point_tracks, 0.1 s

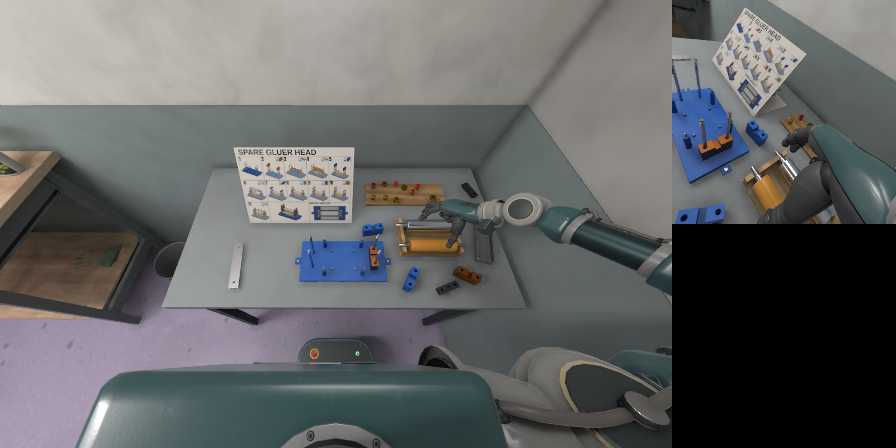R 292 17 653, -21 60 78, -51 -74 43, 92, tips 15 -7 124, 24 100 125, 6 100 125, -10 40 66, -21 39 60. Base. Head 0 60. Camera 771, 0 -50 -86
0: (462.0, 201.2, 0.560)
1: (449.3, 243.9, 0.629)
2: (422.2, 214.8, 0.678)
3: (0.015, -0.007, 0.124)
4: (0.024, 0.100, 0.125)
5: (0.006, 0.100, 0.125)
6: (-0.010, 0.040, 0.066)
7: (-0.021, 0.039, 0.060)
base: (0.000, 0.000, 0.000)
head: (-0.001, 1.040)

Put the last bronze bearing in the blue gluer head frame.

0: (461.7, 201.0, 0.561)
1: (449.0, 243.6, 0.630)
2: (422.1, 214.6, 0.679)
3: (0.015, -0.006, 0.124)
5: (0.007, 0.100, 0.125)
6: (-0.010, 0.040, 0.065)
7: (-0.021, 0.039, 0.059)
base: (-0.003, 0.000, 0.000)
